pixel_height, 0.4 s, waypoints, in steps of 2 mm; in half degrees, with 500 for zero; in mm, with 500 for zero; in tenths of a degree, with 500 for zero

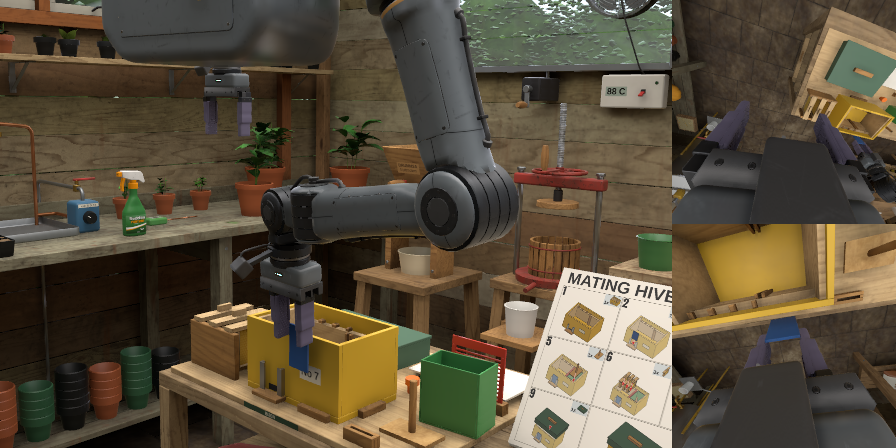R -64 378 1159, 4 99 10, 72 4 -69, 43. L -241 74 1670, 0 100 0, 78 0 -62, 94. Base. Camera 1338, 0 17 99, 100 -1 0

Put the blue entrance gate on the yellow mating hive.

R266324476502501501490 L226129632500500500500
